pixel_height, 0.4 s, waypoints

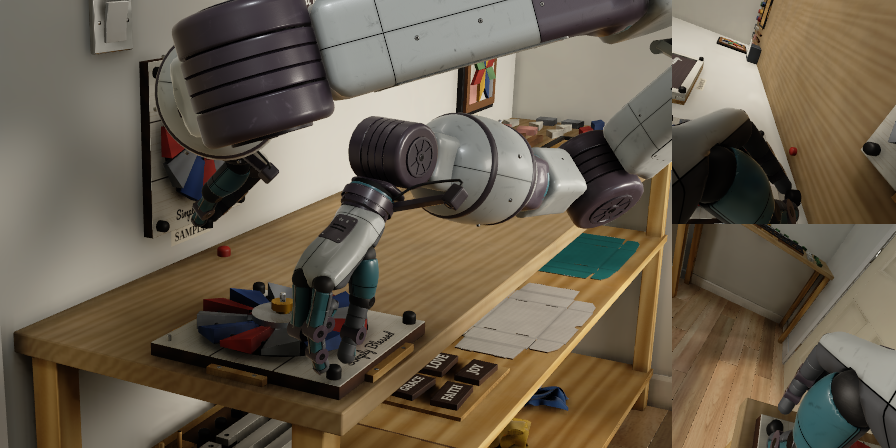R 6 481 1183, -2 100 -3, -69 -4 -73, 11, tips 21 36 153, 23 80 155, 8 54 93. L -173 398 1496, -51 81 29, -46 3 -89, 1, tips 21 -43 153, 24 -74 155, 9 -54 86. Base. Camera 531, 1 27 96, 100 -2 0

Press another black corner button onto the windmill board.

R333349053500500500490t500506500i501491500m500500500 L207211133500500500499t501497499i500504500m500500500 B500500500
